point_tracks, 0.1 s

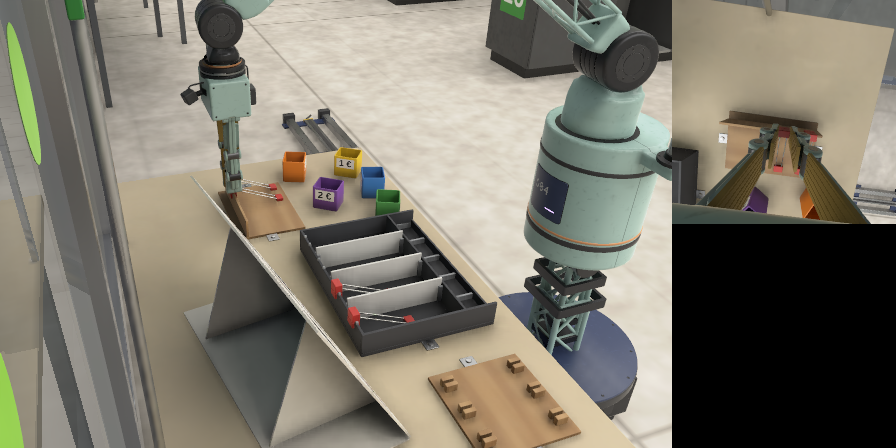R -226 -98 1423, -1 84 53, -35 -50 79, 21. Camera 754, 1 -85 -53
0: (226.6, 127.0, 1.359)
1: (233.0, 182.3, 1.407)
2: (228.8, 173.9, 1.439)

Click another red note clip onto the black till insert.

0: (226.4, 124.3, 1.355)
1: (231.7, 177.6, 1.412)
2: (229.7, 173.5, 1.427)
